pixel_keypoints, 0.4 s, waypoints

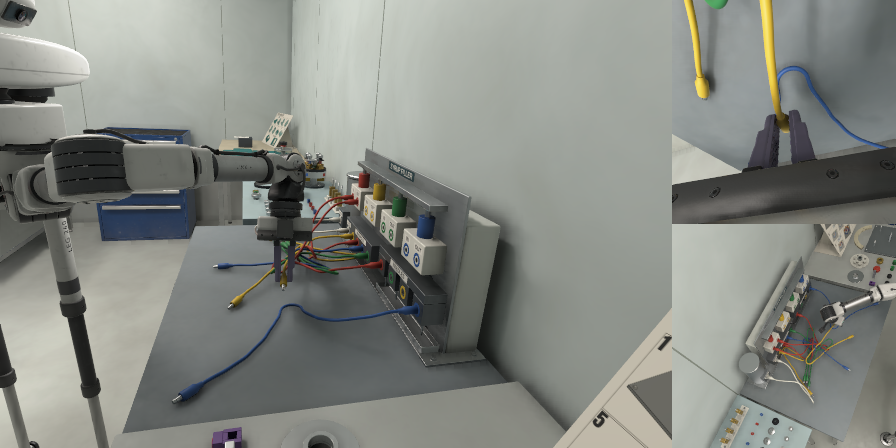R -108 108 794, -2 100 -8, 99 3 13, 13. Base. Camera 1240, 5 -95 -32

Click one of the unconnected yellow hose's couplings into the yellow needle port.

R458484478465572471473569480 B500500500
